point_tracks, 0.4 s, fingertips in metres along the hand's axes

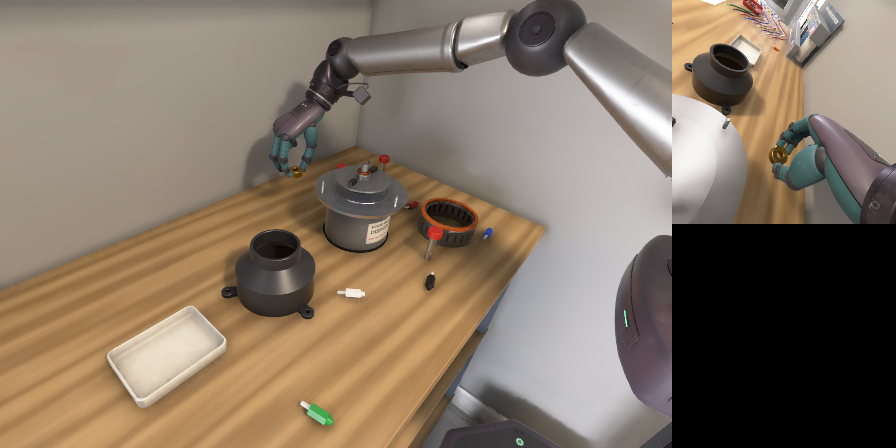R -86 -119 775, -9 80 59, -82 27 -50, 20, tips 15 30 124, 24 67 125, 6 64 124, -9 41 57, -21 41 51. Base. Camera 483, 8 -81 -58
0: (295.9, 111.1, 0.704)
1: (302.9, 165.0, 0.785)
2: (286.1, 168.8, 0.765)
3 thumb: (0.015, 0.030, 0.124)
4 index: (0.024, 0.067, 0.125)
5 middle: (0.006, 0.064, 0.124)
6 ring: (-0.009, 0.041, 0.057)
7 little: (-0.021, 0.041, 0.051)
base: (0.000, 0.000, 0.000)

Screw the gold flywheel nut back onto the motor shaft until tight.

0: (343.5, 81.6, 0.641)
1: (338.7, 143.0, 0.721)
2: (336.2, 148.1, 0.701)
3 thumb: (0.016, 0.046, 0.119)
4 index: (0.022, 0.057, 0.123)
5 middle: (0.006, 0.056, 0.121)
6 ring: (-0.010, 0.042, 0.056)
7 little: (-0.021, 0.042, 0.050)
